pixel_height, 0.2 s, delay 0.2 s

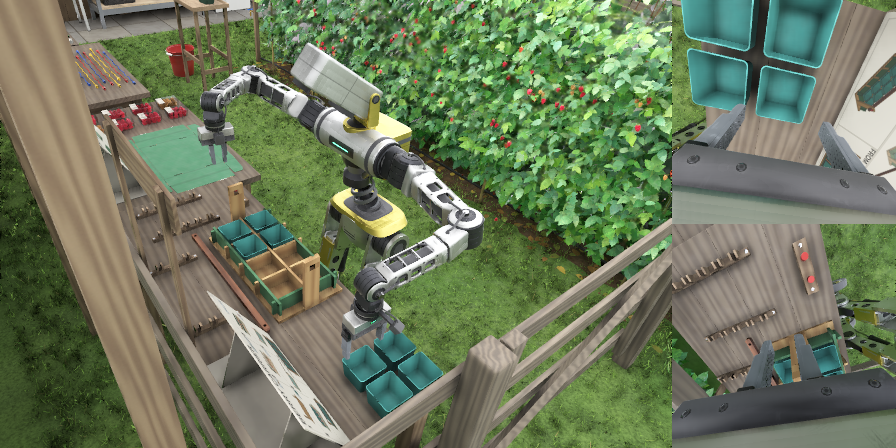R -367 862 1457, 0 100 0, 89 0 46, 28. L 107 974 775, 0 100 1, -81 0 -58, 95. Base. Camera 1105, 2 61 79, 100 -4 0

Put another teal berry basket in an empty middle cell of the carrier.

R218158242 L363354098499500500500
